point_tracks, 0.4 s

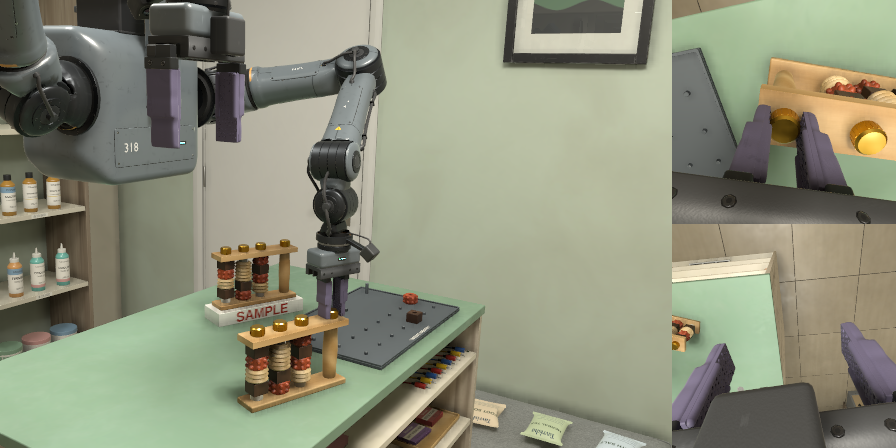R -141 -94 669, -4 98 20, -43 17 -89, 94. L -9 165 1248, -4 98 20, -79 9 -60, 25. Base. Camera 563, 4 -98 -20
0: (197.8, 10.5, 0.645)
1: (230.0, 129.8, 0.719)
2: (161.4, 134.5, 0.618)
10: (333.0, 248.4, 1.223)
11: (321.3, 310.8, 1.234)
12: (339.6, 306.8, 1.261)
base: (0.000, 0.000, 0.000)

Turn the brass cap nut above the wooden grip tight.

0: (197.7, 10.1, 0.644)
1: (229.9, 129.5, 0.719)
2: (161.3, 134.1, 0.618)
10: (332.8, 249.3, 1.224)
11: (325.4, 309.2, 1.250)
12: (335.6, 310.2, 1.246)
